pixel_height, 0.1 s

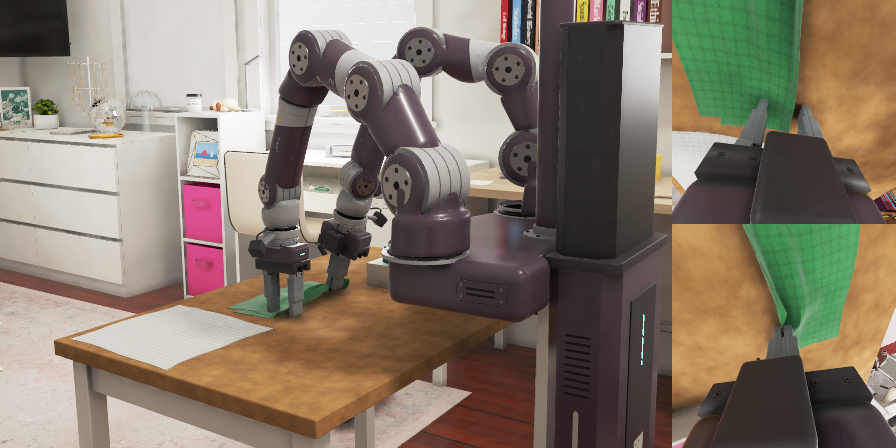R -9 438 1639, -22 96 17, -77 -28 58, 2. L -104 450 1505, 1 100 0, 80 -1 -60, 44. Base. Camera 465, 0 19 98, 100 2 0

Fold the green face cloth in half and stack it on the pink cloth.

R334281026500500500498 L285307014500500500499 B500500500
